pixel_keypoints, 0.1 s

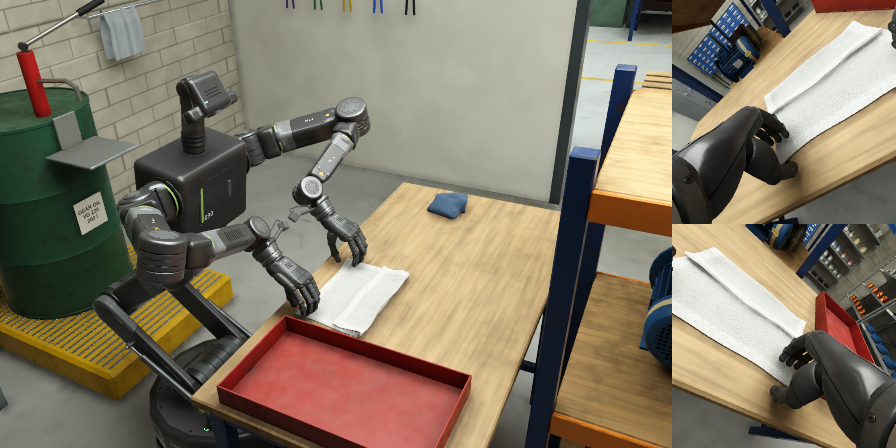R -82 203 1533, 14 88 45, 85 12 -51, 40, tips 14 19 124, 21 74 125, 4 74 125, -12 75 122, -28 77 110. L 29 101 1698, 14 88 45, -85 -13 52, 40, tips 14 -19 124, 21 -74 125, 4 -74 125, -13 -75 122, -28 -76 109. Base. Camera 953, -5 -87 -50

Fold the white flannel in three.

R460560501460618498474623503t502516497i500494499m500497499r500496500l500495500 L505499501503553499517557504t503484497i500507499m500504499r500504500l500503500 B500500500
